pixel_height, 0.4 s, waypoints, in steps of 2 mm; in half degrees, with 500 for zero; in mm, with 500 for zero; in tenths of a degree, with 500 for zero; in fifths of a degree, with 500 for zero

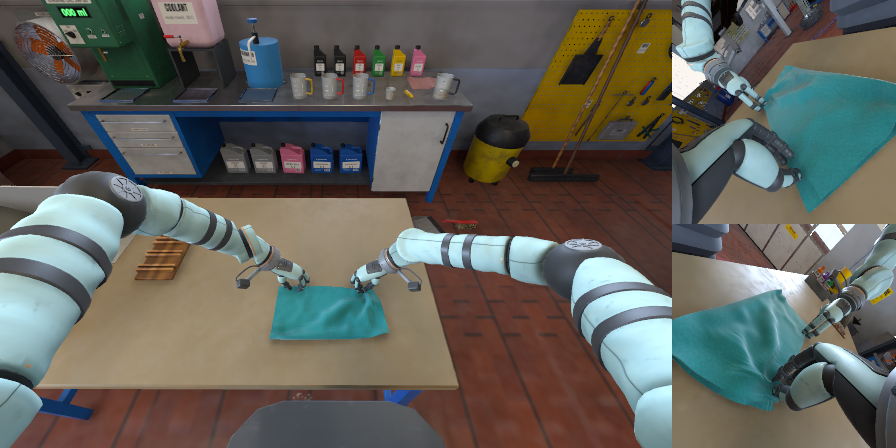R 81 641 361, -2 100 0, -100 -2 0, 0, tips 12 37 102, 19 47 104, 2 49 104. L -116 640 366, 0 100 0, -100 0 0, 14, tips 13 -26 104, 17 -53 106, 3 -53 105. Base. Head 0 45. Camera 1504, 0 72 69, 100 0 0

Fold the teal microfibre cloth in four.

R364288432500500500500t506529482i497480490m502488494 L294286431500500500501t500500500i501500500m500500500 B500500500
